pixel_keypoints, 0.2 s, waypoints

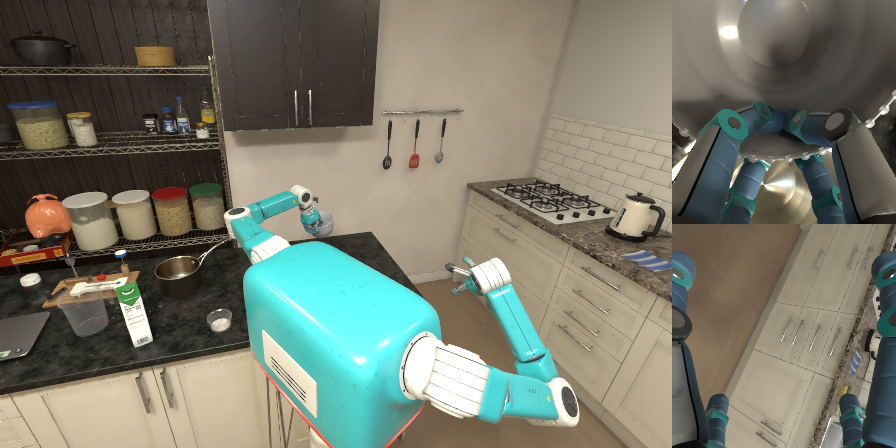R 412 169 1010, 25 22 94, 90 -42 -13, 126, tips 0 -73 123, 72 0 123, 0 72 123, -72 0 123. L -89 30 1547, 25 70 67, 86 -47 17, 2, tips 0 7 122, 7 0 122, 0 -9 123, -8 0 123. Base. Camera 886, 1 -90 -44

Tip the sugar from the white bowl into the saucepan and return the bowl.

R646580499 L481484507490514503488514505t499476482i468497471m498539456r537498464 B500500500
